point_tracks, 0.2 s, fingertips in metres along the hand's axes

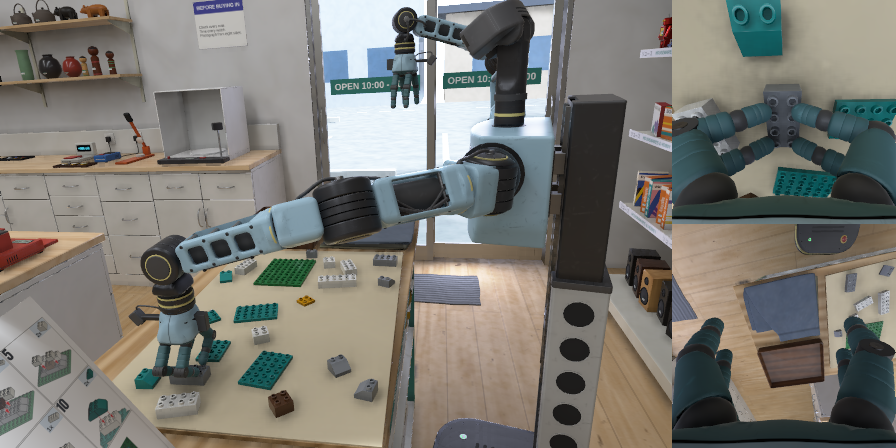R 206 -362 1356, 6 95 31, -39 31 -87, 112, tips 19 -66 131, 19 66 131, -19 66 131, -19 -66 131. L -260 267 819, 6 95 32, 16 -32 93, 15, tips 19 14 110, 19 -18 109, -19 -17 110, -19 16 109. Base. Camera 518, -6 -95 -31
0: (403.9, 57.9, 1.319)
1: (409.9, 99.2, 1.414)
2: (398.5, 102.6, 1.299)
3 thumb: (0.019, -0.066, 0.131)
4 index: (0.019, 0.066, 0.131)
5 middle: (-0.019, 0.066, 0.131)
6 ring: (-0.019, -0.066, 0.131)
10: (178.4, 312.8, 0.781)
11: (194.1, 366.1, 0.835)
12: (185.2, 378.4, 0.802)
13 thumb: (0.019, 0.014, 0.110)
14 index: (0.019, -0.018, 0.109)
15 middle: (-0.019, -0.017, 0.110)
16 ring: (-0.019, 0.016, 0.109)
base: (0.000, 0.000, 0.000)

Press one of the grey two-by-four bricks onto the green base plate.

0: (403.8, 57.9, 1.319)
1: (409.7, 99.3, 1.413)
2: (398.4, 102.6, 1.299)
10: (178.4, 313.6, 0.781)
11: (193.6, 367.6, 0.833)
12: (185.8, 378.4, 0.805)
13 thumb: (0.019, 0.013, 0.107)
14 index: (0.019, -0.013, 0.106)
15 middle: (-0.019, -0.012, 0.106)
16 ring: (-0.019, 0.012, 0.106)
